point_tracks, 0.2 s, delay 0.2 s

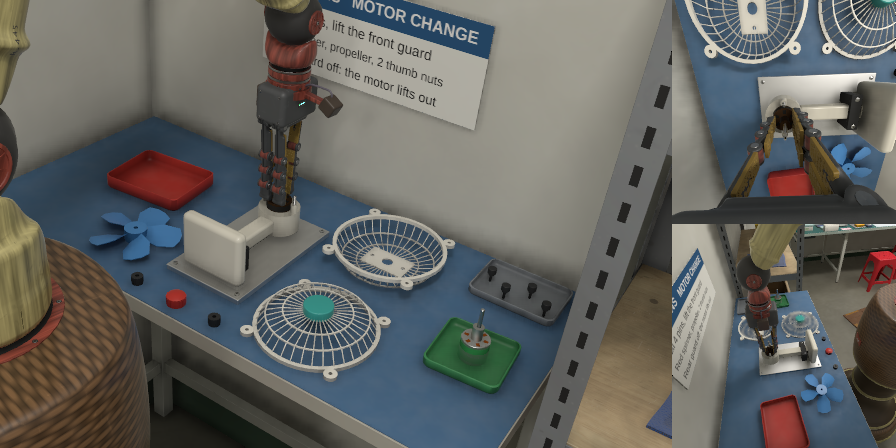R -88 -61 1325, -10 84 53, -54 40 -74, 27. Base. Camera 1565, 9 -84 -54
0: (285.1, 115.8, 1.262)
1: (288.4, 179.2, 1.343)
2: (271.0, 189.9, 1.308)
base: (0.000, 0.000, 0.000)

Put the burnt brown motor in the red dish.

0: (285.0, 115.8, 1.262)
1: (283.5, 182.1, 1.333)
2: (276.0, 186.7, 1.318)
